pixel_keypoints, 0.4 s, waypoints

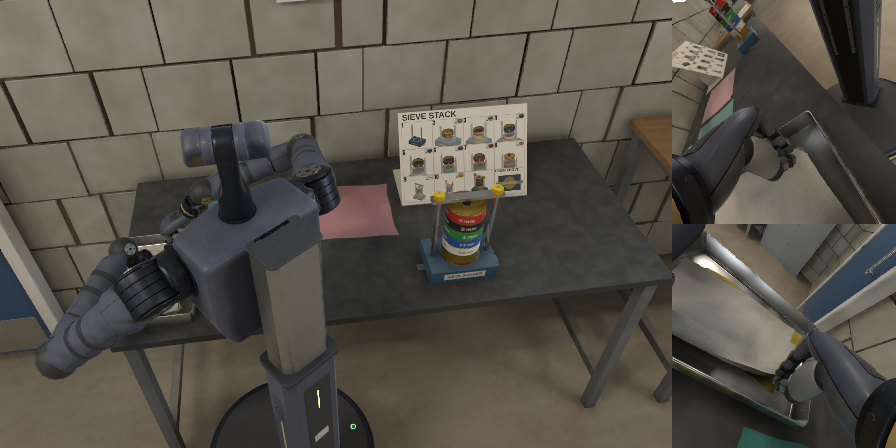R -480 71 1813, 0 73 69, -99 10 -10, 0, tips 16 31 123, 18 45 124, 6 43 124, -10 43 56, -22 42 51. L -433 206 1670, 5 72 69, -99 13 -6, 0, tips 16 -29 124, 19 -45 124, 6 -41 122, -10 -43 56, -22 -42 51. Base. Camera 1324, -3 -72 -69

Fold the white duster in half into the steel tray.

R336490500350532501337534500t498497501i506519502m500522501r500497510l501497508 L333567500336610499350607500t500501501i505479502m500477503r500503510l501502506 B500500500
